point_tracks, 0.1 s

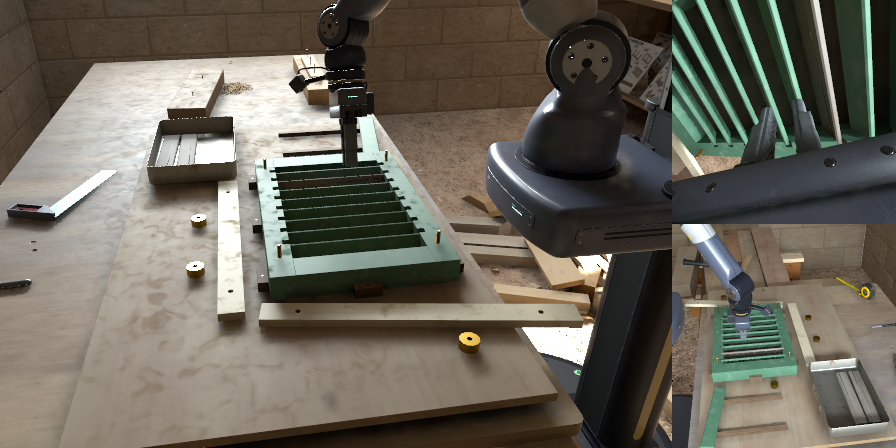R 25 -114 1045, 6 98 18, -15 -17 97, 20. Base. Camera 520, 0 -88 -48
0: (345.4, 89.0, 1.023)
1: (351.1, 159.3, 1.025)
2: (347.1, 157.9, 1.064)
base: (0.000, 0.000, 0.000)

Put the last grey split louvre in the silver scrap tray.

0: (328.5, 86.9, 1.081)
1: (335.8, 150.6, 1.060)
2: (332.8, 153.9, 1.099)
